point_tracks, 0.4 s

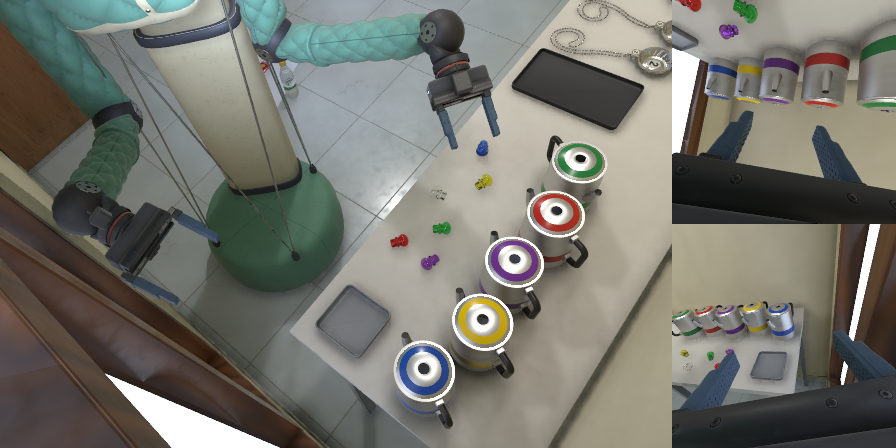R -233 68 823, 89 44 -7, -43 80 -42, 110. L 261 -166 961, 29 96 -6, 95 -29 -7, 70. Camera 981, -16 -49 -86
0: (127.3, 231.9, 0.832)
1: (212.6, 232.6, 0.851)
2: (168.4, 299.4, 0.796)
10: (453.8, 75.8, 0.969)
11: (496.3, 127.9, 0.958)
12: (450.0, 142.4, 0.965)

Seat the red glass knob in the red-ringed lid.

0: (127.7, 231.7, 0.832)
1: (213.0, 232.4, 0.851)
2: (168.8, 299.2, 0.795)
10: (458.4, 97.7, 0.956)
11: (473.0, 162.6, 0.960)
12: (435.3, 161.2, 0.980)
